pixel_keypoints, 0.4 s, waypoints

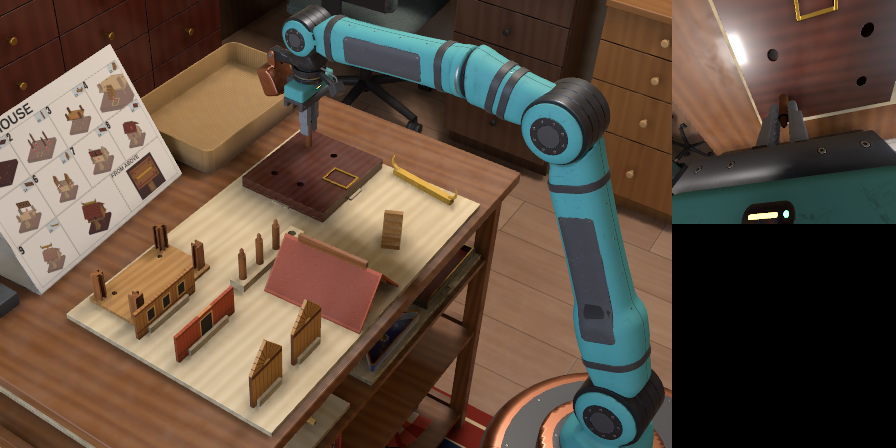R -57 -203 2058, -2 76 64, -56 52 -64, 13. Base. Camera 2116, 2 -76 -64

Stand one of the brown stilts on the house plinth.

R472285503474355501469362504 B500500500
